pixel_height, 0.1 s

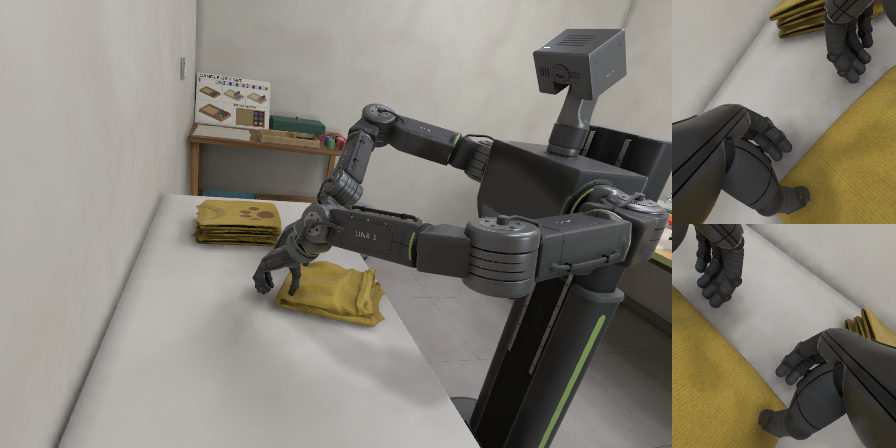R -28 446 843, 6 99 -11, -100 5 -6, 35, tips 13 16 104, 18 63 105, 3 64 105, -10 64 102, -23 66 92. L -47 446 720, 9 99 7, 93 -6 -35, 36, tips 13 -15 104, 18 -64 105, 3 -64 105, -11 -64 102, -23 -66 91. Base. Camera 472, 6 37 93, 99 -15 0

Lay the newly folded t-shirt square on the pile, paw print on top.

R294264018500500500501t500499500i500500500m500500500r500500500l500500500 L279291018500500501499t500501500i500500500m500500500r500500500l500500500
